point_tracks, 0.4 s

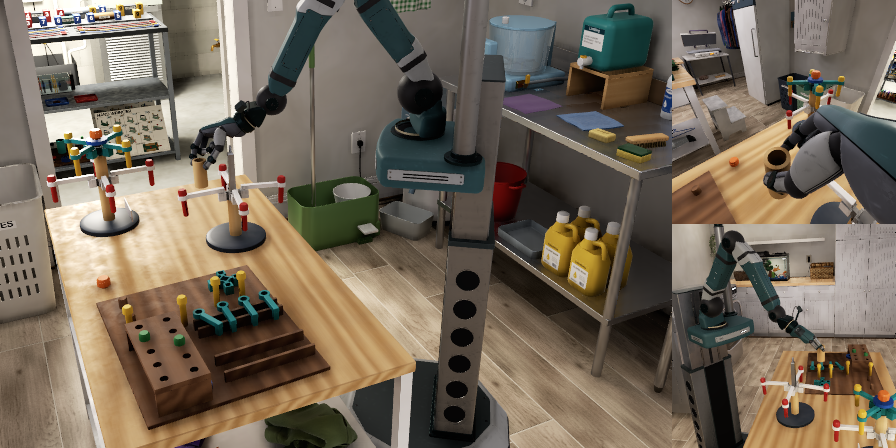R -338 -154 1806, -38 91 -15, -82 -26 51, 15, tips 15 26 124, 15 69 125, 7 44 63. Base. Camera 978, 0 -89 -46
0: (219.3, 118.7, 1.824)
1: (204.8, 163.0, 1.797)
2: (194.6, 159.9, 1.815)
3: (0.015, 0.026, 0.124)
4: (0.015, 0.069, 0.125)
5: (0.007, 0.044, 0.063)
base: (0.000, 0.000, 0.000)

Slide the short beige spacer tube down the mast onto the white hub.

0: (241.7, 88.8, 1.875)
1: (221.9, 130.0, 1.859)
2: (217.0, 128.0, 1.872)
3: (0.016, 0.036, 0.122)
4: (0.016, 0.059, 0.123)
